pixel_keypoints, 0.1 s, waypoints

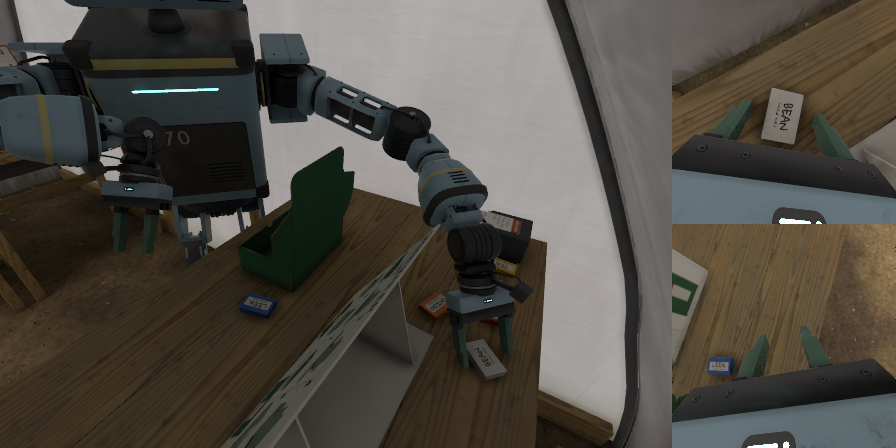R -387 43 589, -7 100 -1, -100 -7 7, 45. L 279 242 577, 13 99 5, -96 14 -23, 85. Base. Camera 544, 1 -83 -56

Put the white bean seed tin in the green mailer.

R303439501315533499283530499 L640602499624706499670686501 B500500500
